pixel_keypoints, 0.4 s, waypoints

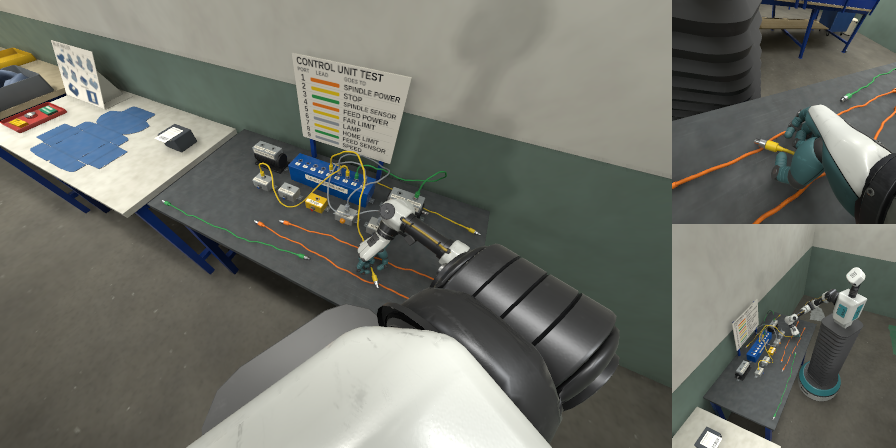R 124 160 743, 16 83 53, -96 25 -11, 13, tips 17 27 107, 17 67 108, 7 43 74, -10 40 66, -22 39 60. Base. Head -33 55. Camera 730, 0 -57 -82

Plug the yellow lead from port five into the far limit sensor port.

R532539502540577503533581503t500503499i500498499m499500500r500500498l500500498 B500500500
